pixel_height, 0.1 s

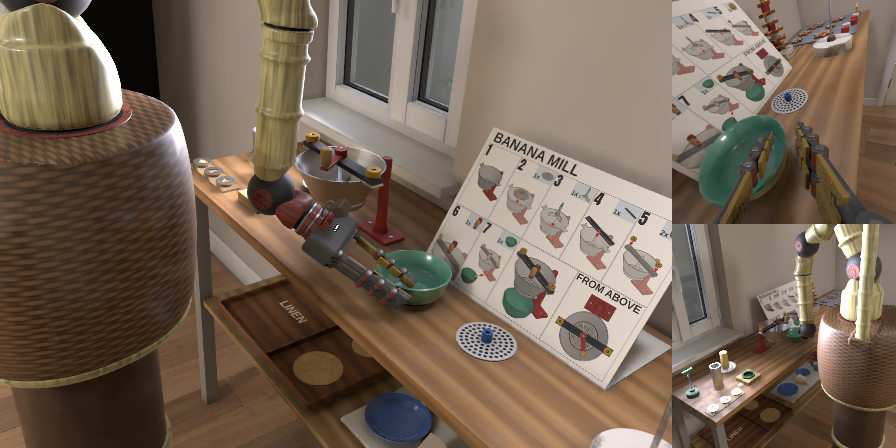R 140 612 910, 83 50 -26, -44 27 -86, 34. Base. Camera 665, 2 48 88, 100 -5 0

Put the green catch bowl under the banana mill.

R399286053500500500466 B500500500
